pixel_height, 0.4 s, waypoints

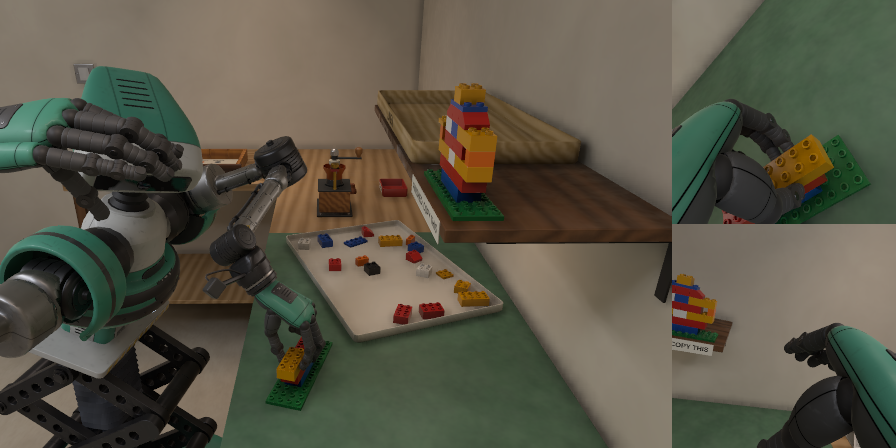R -195 156 472, 65 70 30, 76 -59 -27, 96, tips 15 -12 123, 21 106 124, 4 106 125, -13 107 122, -28 104 102. L -71 560 734, 2 100 -3, -95 3 30, 25, tips 15 -28 124, 23 -68 125, 6 -68 124, -10 -43 56, -22 -42 51. Base. Camera 621, 0 39 92, 100 -1 0

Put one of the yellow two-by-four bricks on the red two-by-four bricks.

R132183464i500500500m500500500r500500500 L292356062501500501502t500501500i500498500m500498500r500500500l500500500 B500500500
